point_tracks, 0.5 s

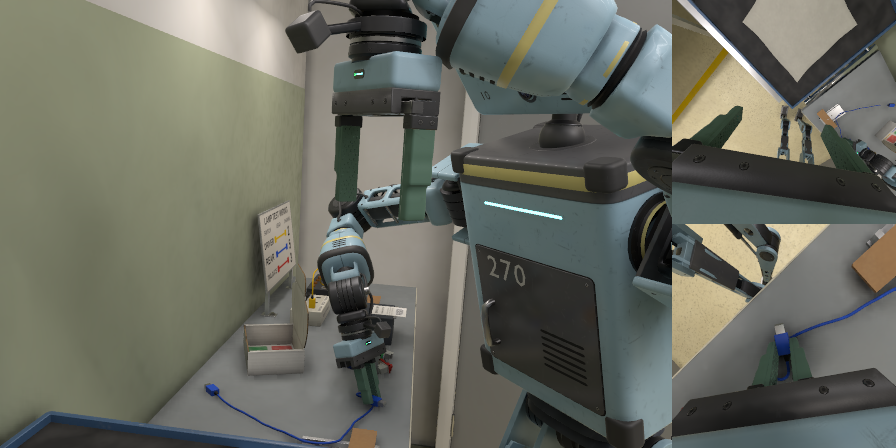R 71 348 1138, 23 97 -7, -62 9 -78, 17. L 36 -25 511, -5 99 16, -43 -17 89, 110. Base. Camera 542, 5 -99 -16
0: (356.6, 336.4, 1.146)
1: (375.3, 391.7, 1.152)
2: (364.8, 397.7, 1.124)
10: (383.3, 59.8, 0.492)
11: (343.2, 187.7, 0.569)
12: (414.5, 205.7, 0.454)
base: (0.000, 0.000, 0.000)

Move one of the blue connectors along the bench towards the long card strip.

0: (356.6, 336.9, 1.146)
1: (377.8, 390.7, 1.160)
2: (362.0, 399.8, 1.117)
10: (383.3, 59.6, 0.492)
11: (343.1, 187.5, 0.569)
12: (414.4, 205.4, 0.454)
